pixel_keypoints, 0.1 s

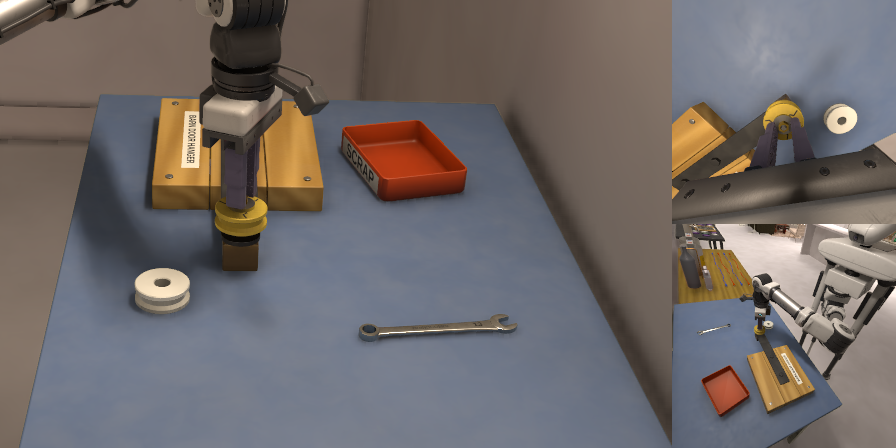R -104 -36 1232, -6 87 50, -32 45 -83, 20. Base. Camera 679, 7 -87 -50

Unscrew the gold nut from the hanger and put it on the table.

R408299501410444493400454508 B500500500
